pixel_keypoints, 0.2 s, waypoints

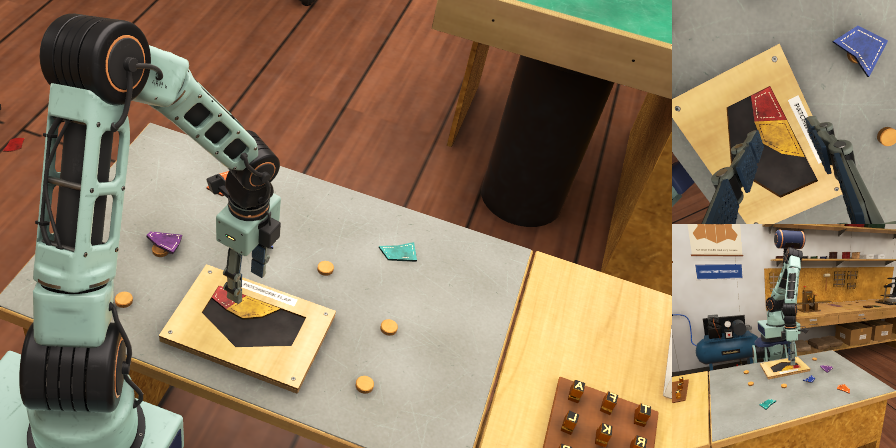R -151 92 1485, -9 66 74, 52 -60 60, 57. Base. Camera 1209, 10 -70 -71

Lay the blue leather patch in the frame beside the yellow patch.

R408487501395565514429519505 B500500500
